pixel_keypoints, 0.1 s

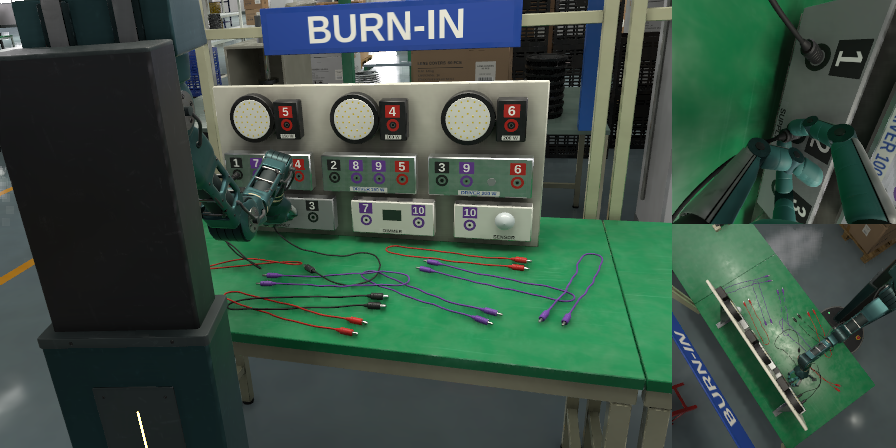R -160 -12 1641, 4 29 96, 40 -88 25, 23, tips 0 30 106, 13 8 149, -12 7 148. Base. Camera 676, -7 -92 -39

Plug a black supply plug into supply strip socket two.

R435471500437506499445478501t500500500i511506497m489506497 B500500500
